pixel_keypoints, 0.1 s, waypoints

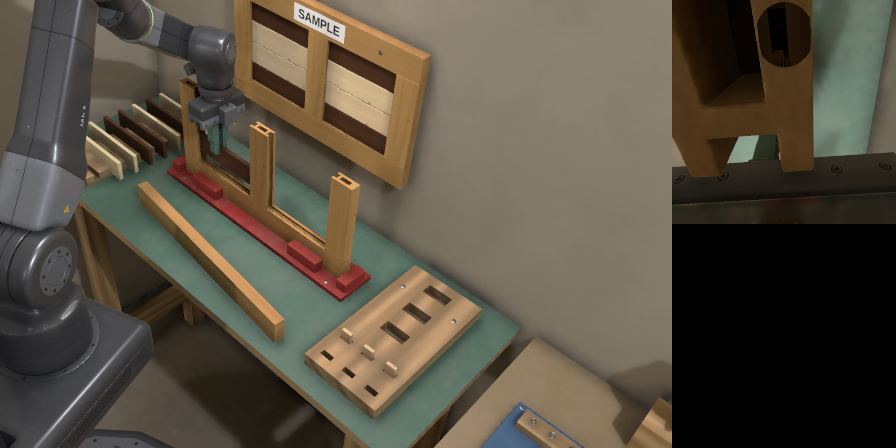R -248 -164 1426, -8 75 66, 68 -45 59, 9. Base. Camera 973, 8 -74 -66

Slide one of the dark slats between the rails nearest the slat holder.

R381330516379404517387399513 B500500500
